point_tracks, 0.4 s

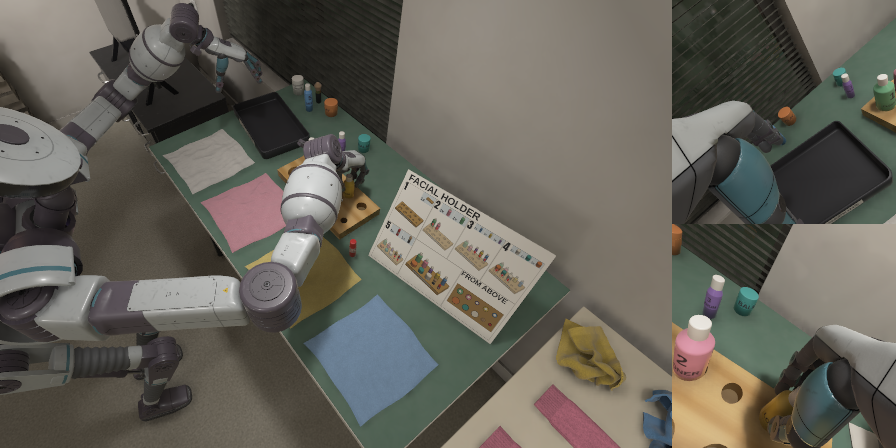R 41 -134 1319, 1 60 80, 76 -52 39, 26, tips 21 32 153, 30 78 155, 6 80 154. L -338 -491 1396, 1 60 80, -91 34 -25, 119, tips 22 14 152, 30 -130 154, 6 -130 154. Base. Camera 1054, -1 -60 -80
0: (348.2, 155.2, 1.223)
1: (342.1, 185.5, 1.310)
2: (352.7, 178.8, 1.328)
3: (0.021, 0.032, 0.153)
4: (0.030, 0.078, 0.155)
5: (0.006, 0.080, 0.154)
10: (230.3, 49.1, 1.301)
11: (218.2, 86.9, 1.379)
12: (256.9, 76.9, 1.413)
13: (0.022, 0.014, 0.152)
14: (0.030, -0.130, 0.154)
15: (0.006, -0.130, 0.154)
base: (0.000, 0.000, 0.000)

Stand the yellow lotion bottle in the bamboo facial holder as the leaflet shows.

0: (348.2, 156.5, 1.228)
1: (343.8, 185.6, 1.317)
2: (351.0, 181.0, 1.329)
3: (0.023, 0.047, 0.149)
4: (0.029, 0.068, 0.152)
5: (0.006, 0.076, 0.153)
